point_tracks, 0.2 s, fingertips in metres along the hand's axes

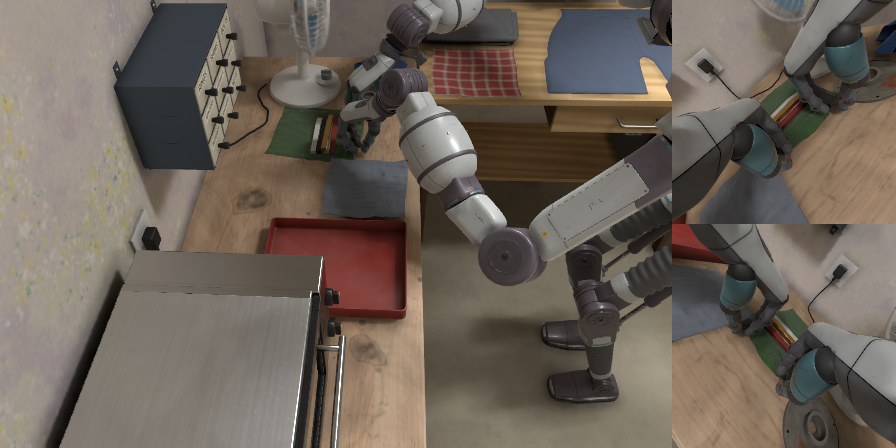R 85 -305 1629, 4 67 74, -96 25 -17, 7, tips 21 45 153, 30 76 155, 5 70 155. L 64 -205 1546, 4 67 74, 90 30 -31, 2, tips 21 -47 153, 31 -70 155, 6 -70 155. Base. Camera 1855, -4 -67 -74
0: (366.1, 73.3, 1.540)
1: (371.1, 110.0, 1.631)
2: (361.6, 112.1, 1.626)
3 thumb: (0.021, 0.045, 0.153)
4 index: (0.030, 0.076, 0.155)
5 middle: (0.005, 0.070, 0.155)
10: (359.5, 105.8, 1.457)
11: (363.7, 144.9, 1.542)
12: (355.9, 142.7, 1.549)
13 thumb: (0.021, -0.047, 0.153)
14 index: (0.031, -0.070, 0.155)
15 middle: (0.006, -0.070, 0.155)
base: (0.000, 0.000, 0.000)

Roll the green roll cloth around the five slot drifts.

0: (363.7, 73.2, 1.541)
1: (374.7, 108.4, 1.635)
2: (353.4, 113.3, 1.625)
3 thumb: (0.021, 0.026, 0.153)
4 index: (0.030, 0.089, 0.155)
5 middle: (0.006, 0.087, 0.154)
10: (357.4, 104.9, 1.458)
11: (367.0, 145.4, 1.538)
12: (349.2, 140.5, 1.554)
13 thumb: (0.020, -0.032, 0.153)
14 index: (0.030, -0.084, 0.155)
15 middle: (0.006, -0.082, 0.155)
